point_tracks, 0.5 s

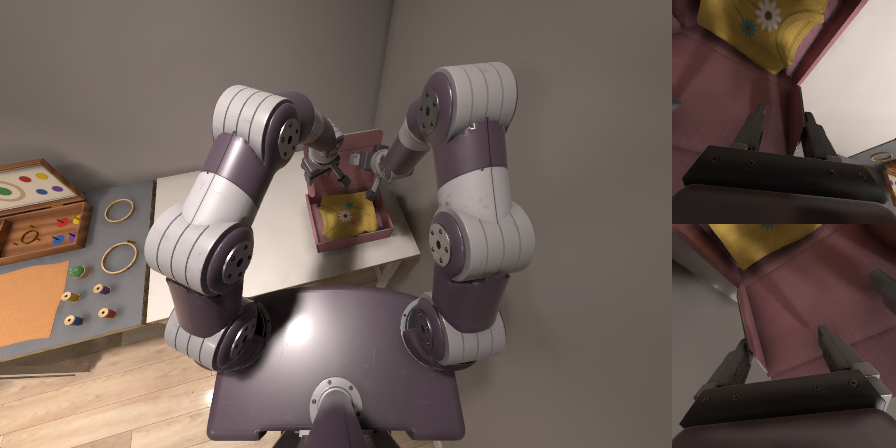R 99 -192 804, -17 -26 95, -98 -9 -20, 91. L -57 -146 804, -16 21 96, -83 49 -25, 50. Base. Head 0 62. Camera 1647, 0 -47 -88
0: (380.4, 162.1, 0.690)
1: (384.3, 162.8, 0.815)
2: (349.9, 157.9, 0.793)
10: (320.6, 157.6, 0.688)
11: (306.5, 180.6, 0.795)
12: (326.1, 170.3, 0.813)
base: (0.000, 0.000, 0.000)
head: (-0.002, 1.081)

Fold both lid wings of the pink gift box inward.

0: (384.7, 161.5, 0.689)
1: (388.3, 161.6, 0.813)
2: (353.8, 158.0, 0.793)
10: (316.6, 159.5, 0.684)
11: (305.1, 178.8, 0.797)
12: (327.2, 173.4, 0.806)
